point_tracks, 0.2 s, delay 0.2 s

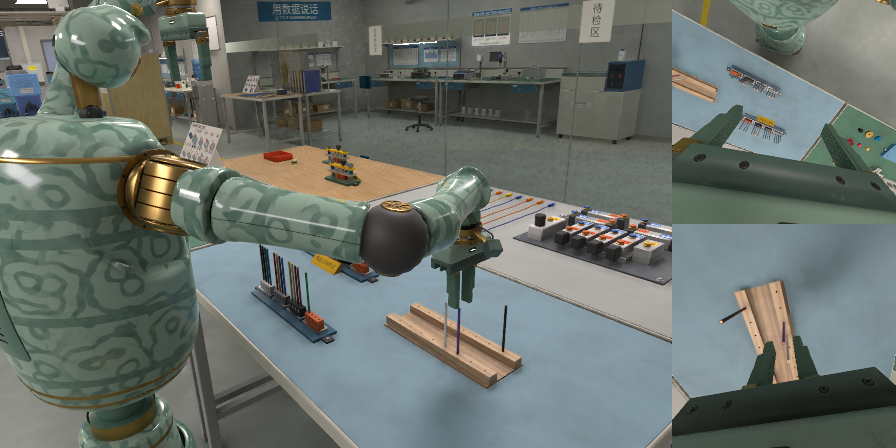R 235 141 922, 6 94 33, -81 24 -53, 26. L -315 -322 1056, 6 94 34, -75 -18 64, 110. Base. Camera 1405, -6 -94 -34
0: (461.0, 238.3, 0.883)
1: (467.5, 293.6, 0.934)
2: (451.1, 301.3, 0.910)
10: (180.1, 14.3, 1.016)
11: (173.1, 74.7, 1.097)
12: (206.9, 73.9, 1.015)
base: (0.000, 0.000, 0.000)

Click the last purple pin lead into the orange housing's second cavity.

0: (460.2, 239.3, 0.884)
1: (466.9, 294.5, 0.936)
2: (450.5, 302.3, 0.911)
10: (180.0, 14.3, 1.016)
11: (173.0, 74.7, 1.097)
12: (206.8, 73.9, 1.015)
